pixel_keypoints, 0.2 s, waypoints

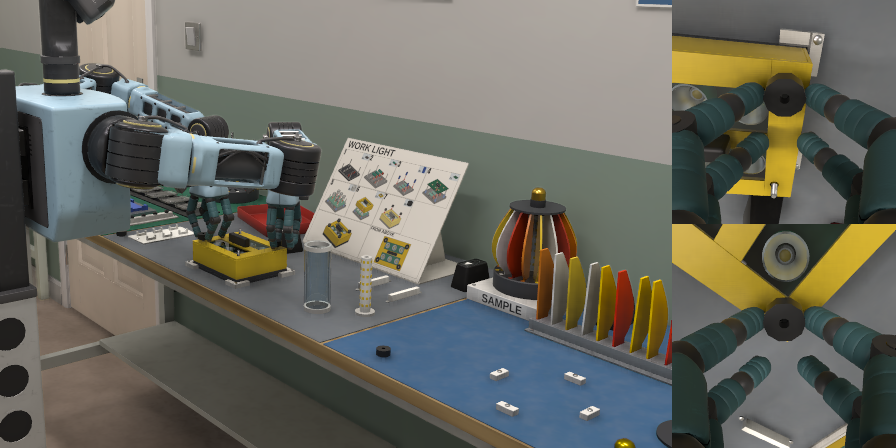R -111 34 1884, -2 97 26, 18 -25 95, 21, tips 18 -18 132, 19 19 131, -19 17 131, -19 -17 131. L -278 16 1939, -2 97 26, -71 -20 68, 23, tips 18 20 131, 19 -19 131, -19 -18 131, -19 17 131. Base. Camera 604, 2 -97 -26

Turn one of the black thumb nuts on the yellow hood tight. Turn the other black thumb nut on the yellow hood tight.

R446443497442526502449522492t500507496i500488495m500490495r500510495 L375432497373508498378514496t500499499i500502499m500503501r500497499 B500500500
